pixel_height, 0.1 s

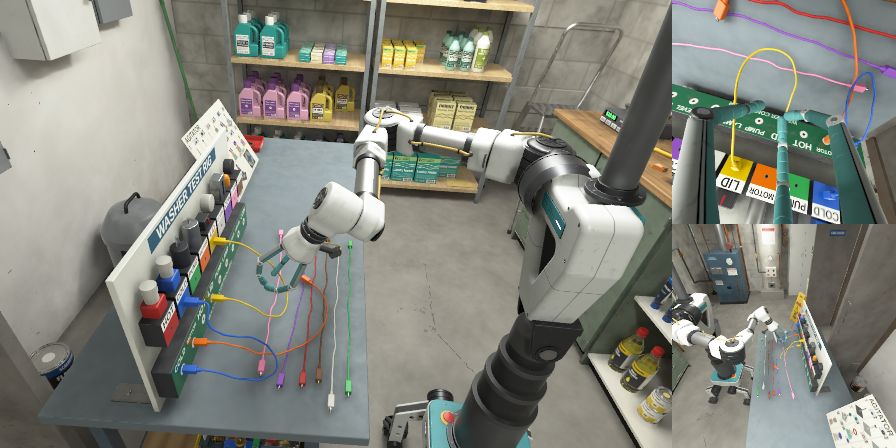R -124 645 670, -51 85 14, -32 -3 -95, 20, tips 0 -40 199, 5 4 198, -4 0 198. Base. Camera 783, 3 57 82, 100 -6 0

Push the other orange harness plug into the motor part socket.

R291268140499519499497t500500500i497498499m502502500 B500500500
